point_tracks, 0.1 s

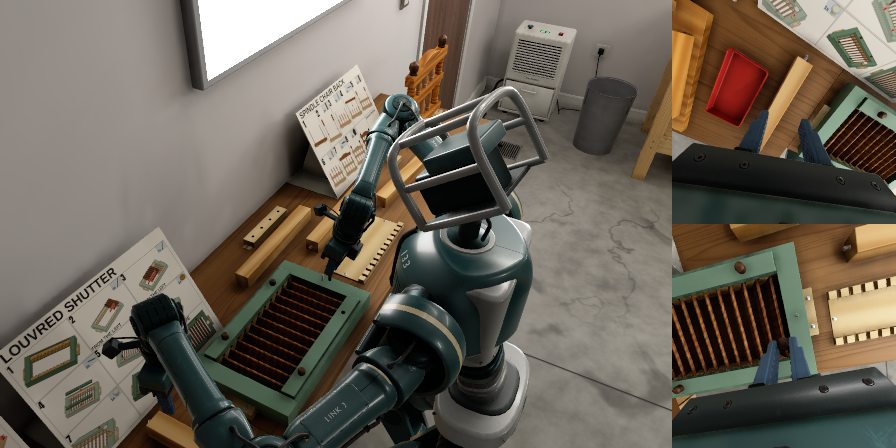R -10 107 1379, -26 67 70, 46 -55 70, 15. L -291 309 1024, -3 78 63, 20 -61 77, 43. Base. Camera 1075, 3 -78 -63
0: (344.4, 234.8, 1.295)
1: (327.4, 271.4, 1.367)
2: (334.2, 262.6, 1.391)
10: (163.0, 351.9, 0.948)
11: (180.6, 379.9, 1.048)
12: (166.0, 409.3, 0.999)
base: (0.000, 0.000, 0.000)

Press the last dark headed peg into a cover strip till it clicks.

0: (353.5, 249.2, 1.260)
1: (337.3, 284.2, 1.336)
2: (341.1, 279.0, 1.350)
10: (163.0, 352.0, 0.948)
11: (180.6, 380.0, 1.048)
12: (166.0, 409.4, 0.999)
